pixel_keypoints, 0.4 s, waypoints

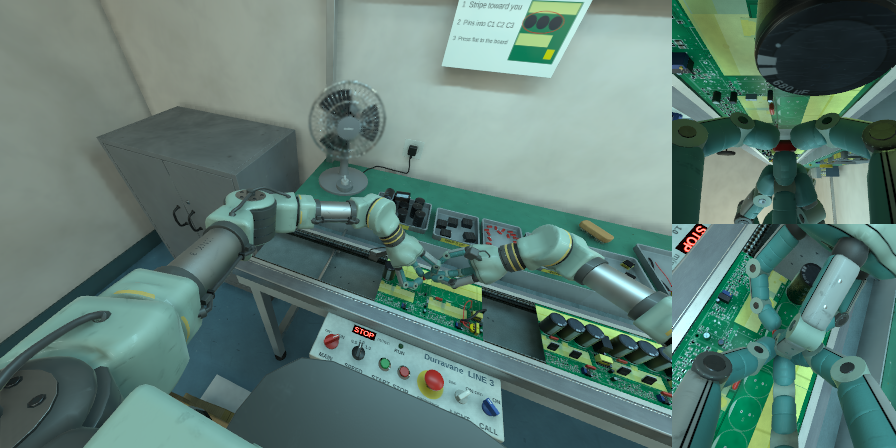R 263 126 649, -69 33 64, 36 -61 70, 3, tips 0 -14 149, 7 7 148, -4 2 147. L 235 146 675, 60 73 34, -3 -40 92, 11, tips 0 14 132, 12 -6 132, -12 -6 132. Base. Head 22 42. Camera 681, 3 -73 -68

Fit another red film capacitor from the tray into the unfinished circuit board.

R651555500600586477602557523t500482497i522509497m476513500 L564535499585578492588585507t500498499i495502497m505498499 B500500500 E500500
